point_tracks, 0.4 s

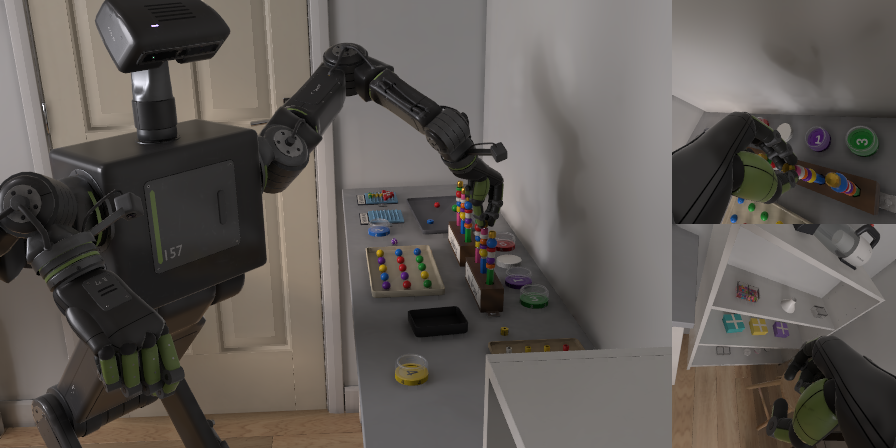R -202 178 779, 5 94 34, 82 16 -55, 13, tips 17 27 106, 18 67 107, 7 44 74, -10 40 66, -21 39 60. L 294 -8 1472, 3 94 34, -72 26 -64, 5, tips 16 -37 124, 24 -55 126, 6 -59 125, -10 -41 65, -21 -39 59. Base. Camera 660, -4 -94 -34
0: (125.7, 288.5, 0.738)
1: (131.4, 388.7, 0.788)
2: (152.7, 397.7, 0.770)
3: (0.017, 0.027, 0.106)
4: (0.018, 0.067, 0.107)
5: (0.007, 0.044, 0.074)
6: (-0.010, 0.040, 0.066)
7: (-0.021, 0.039, 0.060)
10: (485.9, 160.0, 1.432)
11: (479.9, 220.5, 1.464)
12: (487.6, 217.3, 1.481)
13: (0.016, -0.037, 0.124)
14: (0.024, -0.055, 0.126)
15: (0.006, -0.059, 0.125)
16: (-0.010, -0.041, 0.065)
17: (-0.021, -0.039, 0.059)
base: (0.000, 0.000, 0.000)

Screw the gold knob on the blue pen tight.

0: (125.1, 288.0, 0.739)
1: (130.9, 388.2, 0.788)
2: (152.3, 397.1, 0.770)
6: (-0.010, 0.041, 0.065)
10: (484.5, 159.5, 1.432)
11: (477.6, 218.6, 1.472)
12: (487.7, 218.2, 1.473)
13: (0.016, -0.052, 0.119)
14: (0.022, -0.046, 0.122)
15: (0.006, -0.051, 0.121)
16: (-0.010, -0.041, 0.060)
17: (-0.020, -0.040, 0.055)
